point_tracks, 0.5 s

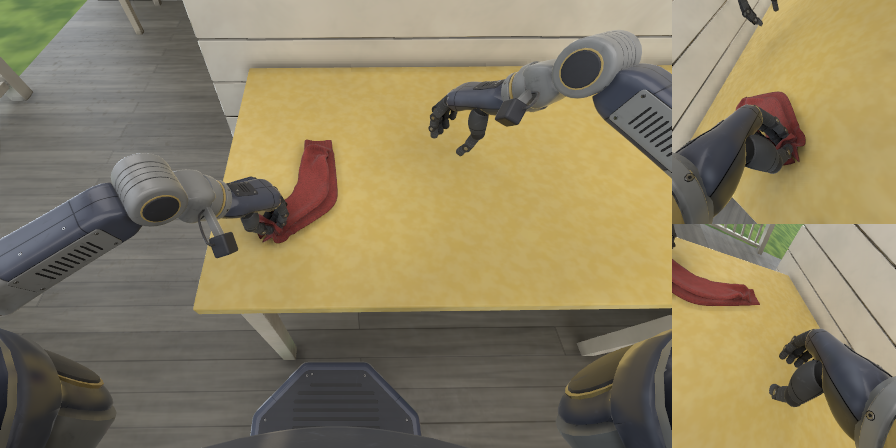R 215 -159 582, -5 48 87, -65 -68 34, 43, tips 15 18 125, 21 76 125, 4 76 126, -12 77 121, -28 78 109. L -124 7 581, 3 51 86, -75 58 -32, 0, tips 17 -43 121, 21 -60 125, 4 -58 124, -13 -56 122, -27 -59 109. Base. Head 0 58. Camera 1312, 0 -53 -85
0: (477.1, 82.8, 0.477)
1: (461.6, 148.8, 0.571)
2: (435.6, 129.1, 0.592)
3: (0.015, 0.018, 0.125)
4: (0.021, 0.076, 0.125)
5: (0.004, 0.076, 0.126)
6: (-0.012, 0.077, 0.121)
7: (-0.028, 0.078, 0.109)
10: (253.1, 188.5, 0.477)
11: (265.2, 230.0, 0.577)
12: (273.9, 223.7, 0.584)
13: (0.017, -0.043, 0.121)
14: (0.021, -0.060, 0.125)
15: (0.004, -0.058, 0.124)
16: (-0.013, -0.056, 0.122)
17: (-0.027, -0.059, 0.109)
base: (0.000, 0.000, 0.000)
head: (0.000, 1.012)

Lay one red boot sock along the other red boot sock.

0: (476.9, 82.8, 0.477)
1: (461.5, 148.8, 0.571)
2: (435.4, 129.0, 0.593)
10: (255.3, 187.6, 0.480)
11: (266.8, 229.1, 0.580)
12: (275.4, 223.0, 0.586)
13: (0.021, -0.074, 0.103)
14: (0.019, -0.036, 0.115)
15: (0.004, -0.046, 0.120)
16: (-0.013, -0.053, 0.122)
17: (-0.027, -0.055, 0.109)
head: (-0.002, 1.011)
